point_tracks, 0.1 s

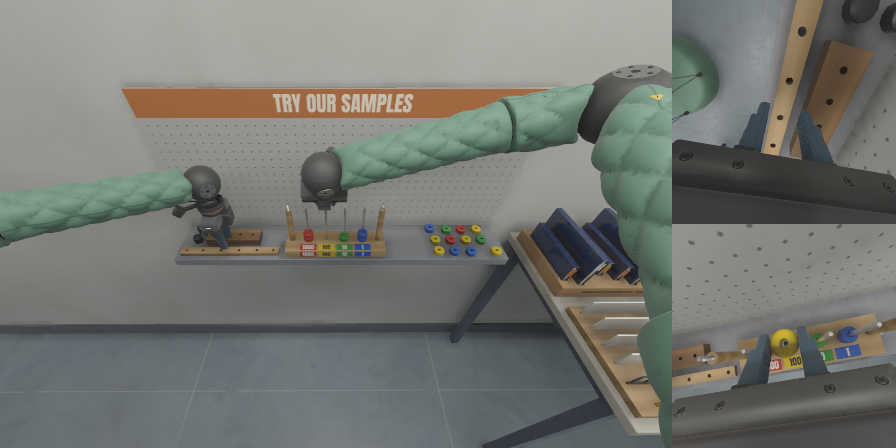R -29 -63 760, 0 19 98, 100 0 0, 31. L -331 48 823, 0 72 70, 0 -70 72, 34. Base. Head 0 44. Camera 670, 0 -72 -70
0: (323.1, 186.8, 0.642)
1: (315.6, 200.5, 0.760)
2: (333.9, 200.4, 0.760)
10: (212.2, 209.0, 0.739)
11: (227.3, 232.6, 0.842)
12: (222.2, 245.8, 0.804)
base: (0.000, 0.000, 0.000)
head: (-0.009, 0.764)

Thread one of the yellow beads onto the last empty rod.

0: (323.1, 187.7, 0.646)
1: (317.0, 201.1, 0.763)
2: (332.5, 201.1, 0.764)
10: (212.1, 209.0, 0.740)
11: (227.3, 232.6, 0.843)
12: (222.2, 245.8, 0.804)
head: (-0.007, 0.763)
